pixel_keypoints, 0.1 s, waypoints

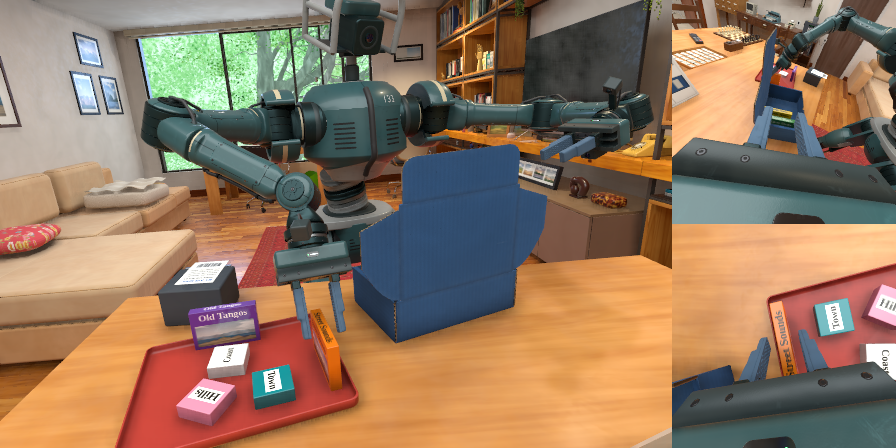R -18 153 562, 19 95 -22, -96 14 -24, 41. L 421 -134 726, -87 44 -22, -36 -26 90, 32. Base. Camera 377, -7 -96 -29

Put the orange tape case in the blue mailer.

R472537500497651494477658506 L762358500 B500500500
